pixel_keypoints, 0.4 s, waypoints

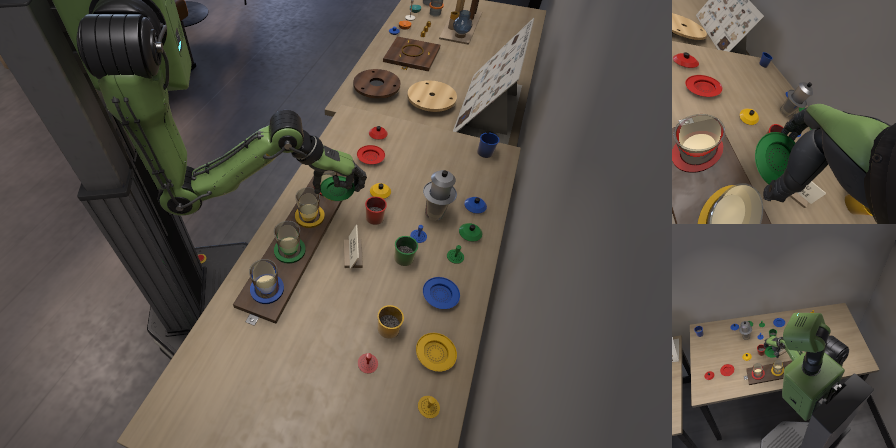R 4 -90 1069, 2 64 77, 99 -12 7, 81, tips 15 -2 124, 24 94 125, 6 94 125, -10 40 63. Base. Camera 900, 0 -64 -77

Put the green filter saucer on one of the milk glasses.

R500387499481447499519440499t500503501i500500500m500498500r500500500 B430506392
